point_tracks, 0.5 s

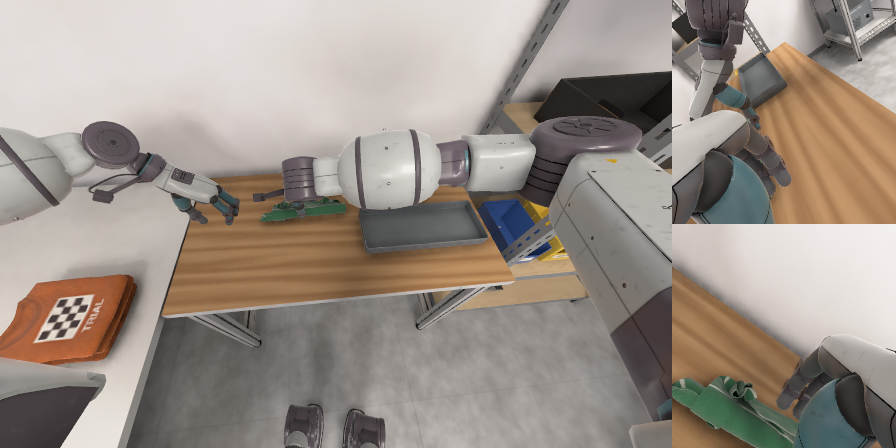R -108 -62 725, -1 54 84, -16 -83 53, 49, tips 22 23 153, 30 93 154, 5 93 154. L -328 -16 640, 0 57 82, -100 6 -4, 48, tips 22 -24 153, 30 -92 155, 6 -92 154. Camera 1431, 0 -57 -82
0: (294.6, 175.2, 0.624)
1: (300.8, 212.0, 0.707)
2: (299.0, 194.3, 0.744)
3: (0.022, 0.023, 0.153)
4: (0.030, 0.093, 0.154)
5: (0.005, 0.093, 0.154)
10: (192.3, 186.3, 0.542)
11: (201.7, 217.9, 0.639)
12: (227.1, 216.4, 0.642)
13: (0.022, -0.024, 0.153)
14: (0.030, -0.092, 0.155)
15: (0.006, -0.092, 0.154)

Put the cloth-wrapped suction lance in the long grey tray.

0: (295.4, 179.5, 0.625)
1: (301.4, 215.8, 0.707)
2: (299.8, 197.9, 0.745)
10: (192.4, 186.3, 0.542)
11: (201.8, 218.0, 0.639)
12: (227.1, 216.5, 0.642)
13: (0.021, -0.024, 0.153)
